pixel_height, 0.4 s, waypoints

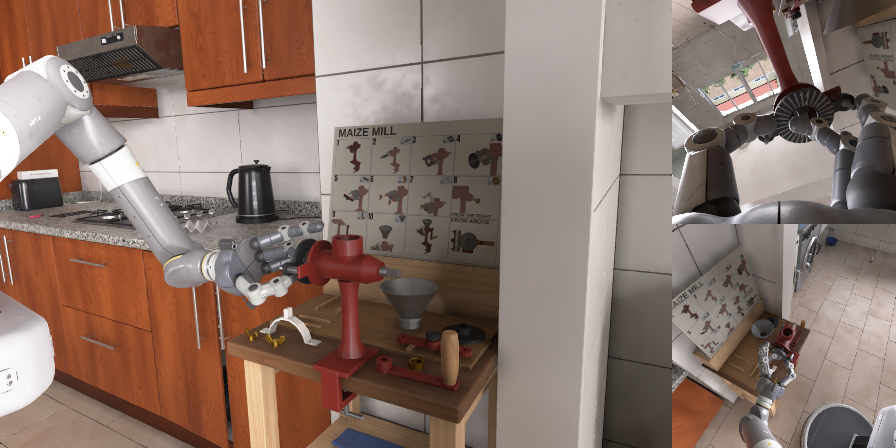R -79 231 828, 88 -5 -47, 40 -43 81, 15, tips 0 -22 159, 30 99 174, 0 16 162, -30 94 176. Base. Camera 389, -1 18 98, 100 4 0

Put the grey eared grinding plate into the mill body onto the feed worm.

R296270158500500500512t500493499i500503498m500508499r500507496 B500500500
